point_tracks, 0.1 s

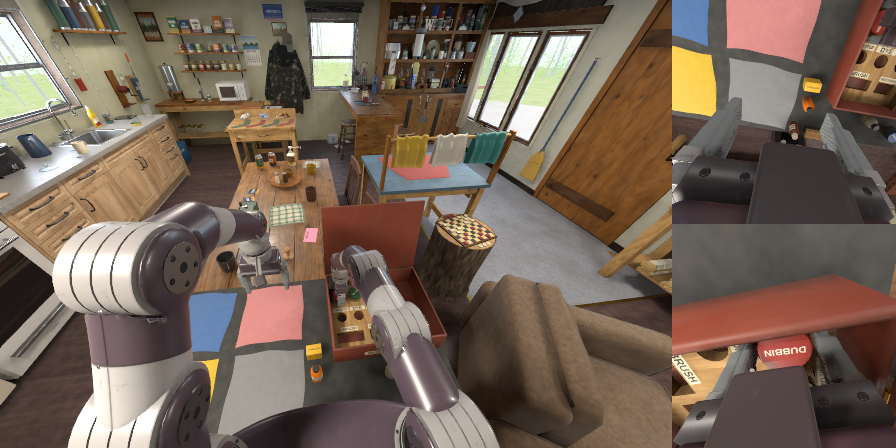R 16 311 970, -1 77 63, -12 -63 77, 68. L -194 175 639, 0 77 63, 99 -8 10, 94. Base. Camera 897, 0 -77 -63
0: (339.3, 277.5, 0.894)
1: (340.1, 304.0, 0.936)
2: (337.4, 286.1, 1.003)
10: (258.0, 255.6, 0.563)
11: (287.4, 282.2, 0.645)
12: (246.5, 286.5, 0.633)
base: (0.000, 0.000, 0.000)

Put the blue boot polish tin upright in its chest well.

0: (339.1, 277.6, 0.894)
1: (340.0, 304.0, 0.936)
2: (337.2, 286.2, 1.004)
